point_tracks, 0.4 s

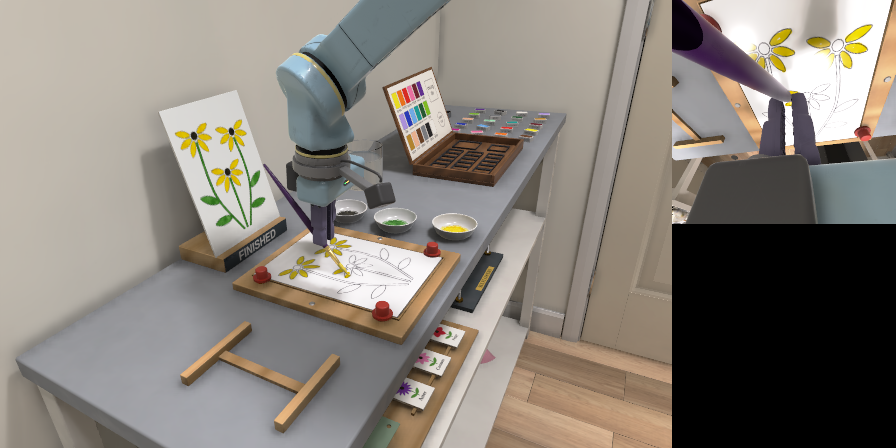R -18 13 630, -1 88 48, 50 -41 76, 7. Camera 355, -5 -90 -44
0: (320.5, 144.9, 0.572)
1: (315.7, 237.3, 0.619)
2: (326.6, 228.4, 0.640)

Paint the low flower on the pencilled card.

0: (318.8, 142.0, 0.580)
1: (315.6, 232.2, 0.630)
2: (323.6, 225.8, 0.646)
